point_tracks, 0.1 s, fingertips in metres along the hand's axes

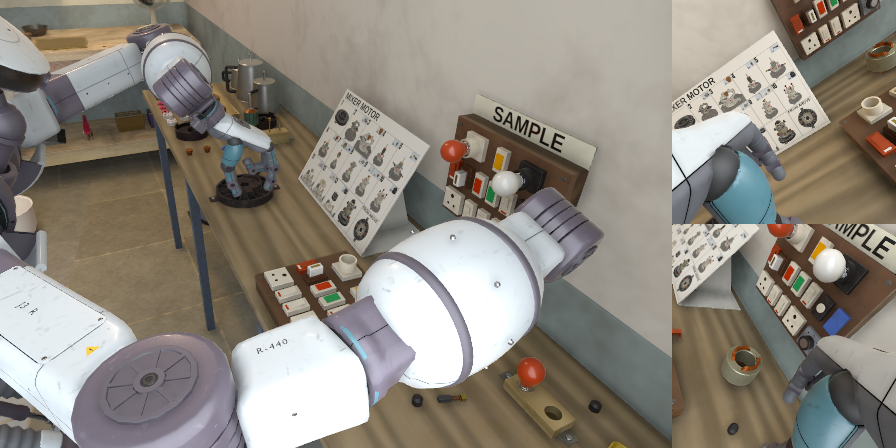R 268 135 779, -5 83 55, 44 -48 76, 33, tips 21 21 153, 22 95 155, 8 54 93. L -182 -84 1069, -4 84 54, -89 22 -40, 31, tips 21 -23 153, 21 -93 155, 9 -55 93. Camera 686, 4 -84 -54
0: (522.6, 247.2, 0.713)
1: (500.2, 318.3, 0.759)
2: (506.0, 298.0, 0.799)
3 thumb: (0.021, 0.021, 0.153)
4 index: (0.022, 0.095, 0.155)
5 middle: (0.008, 0.054, 0.093)
10: (248.4, 133.2, 1.004)
11: (240.4, 186.9, 1.059)
12: (262.6, 182.5, 1.079)
13 thumb: (0.021, -0.023, 0.153)
14 index: (0.021, -0.093, 0.155)
15 middle: (0.009, -0.055, 0.093)

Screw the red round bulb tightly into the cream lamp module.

0: (550.4, 268.9, 0.708)
1: (531.6, 340.7, 0.751)
2: (527.1, 317.0, 0.795)
4 index: (0.021, 0.094, 0.155)
5 middle: (0.008, 0.054, 0.092)
10: (248.5, 133.2, 1.004)
11: (240.4, 186.9, 1.059)
12: (262.8, 182.5, 1.079)
13 thumb: (0.021, -0.022, 0.153)
